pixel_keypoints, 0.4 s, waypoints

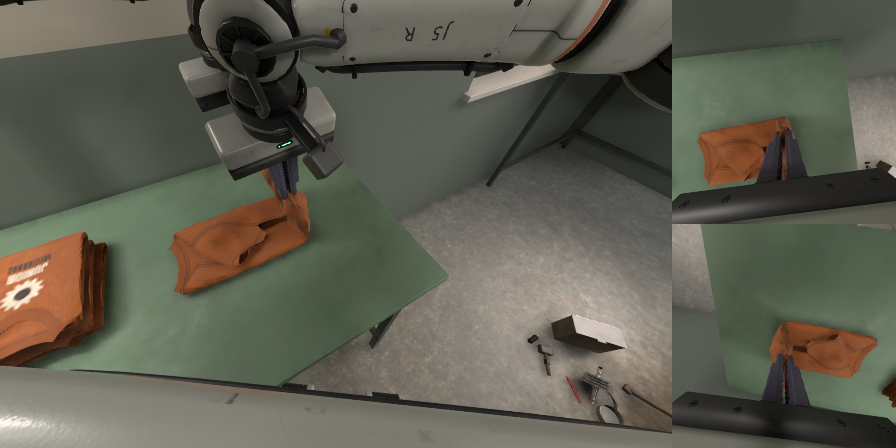R -84 -60 398, -12 30 95, -87 44 -25, 5. L -146 -147 465, 1 49 87, 87 -44 24, 7. Base. Head 5 52. Camera 1236, 0 -62 -79

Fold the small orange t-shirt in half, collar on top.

R421387463445446476428458474 L387301471419389476409394479 B500500500 E499500
